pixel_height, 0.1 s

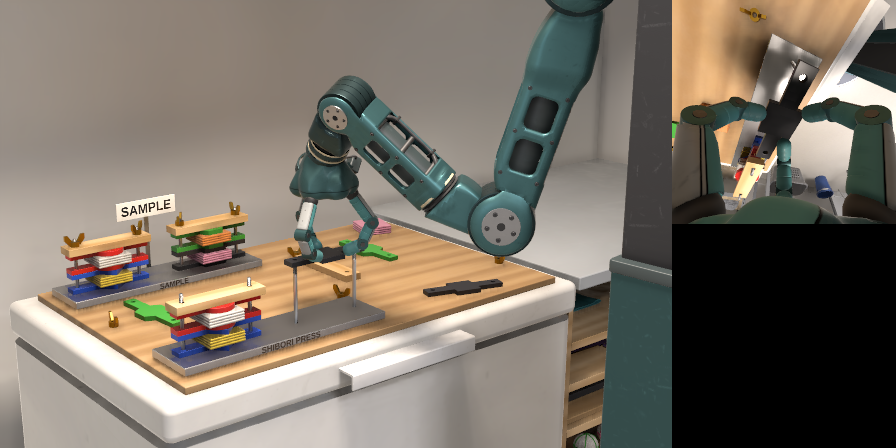R -16 499 1576, 3 100 -3, 52 -4 -85, 45, tips 0 -31 139, 27 16 138, -27 15 137. Base. Camera 618, 0 27 96, 100 1 0

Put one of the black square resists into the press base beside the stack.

R327259113500500499485t500508496i486494493m513493493 B500500500
